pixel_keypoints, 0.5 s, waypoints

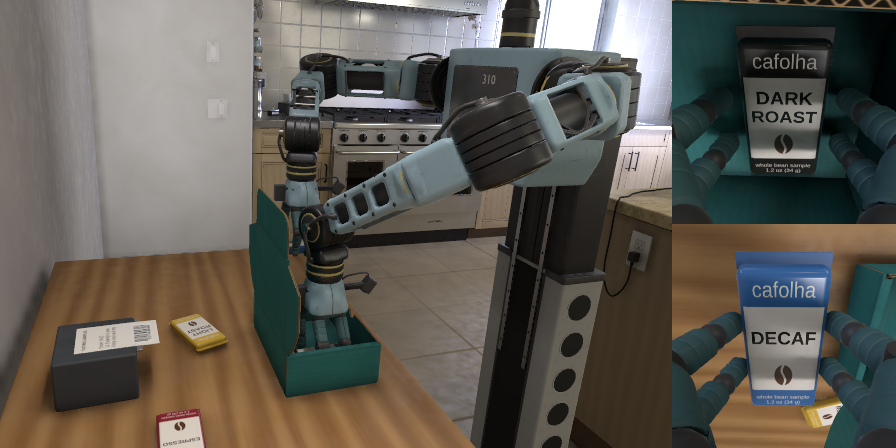R -75 38 1083, -5 96 29, 37 29 -88, 51, tips 19 -33 131, 19 33 131, -19 33 131, -19 -34 131. L -26 211 881, -6 96 29, 37 29 -88, 67, tips 19 42 131, 19 -41 131, -19 -42 131, -19 42 131. Base. Camera 484, 5 -96 -29

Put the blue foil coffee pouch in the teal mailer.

R464441500458521494467533506t500502500i500496499m500496499r500504500 L500505443499633440487593455t500500500i500500500m500500500r500501500 B500500500
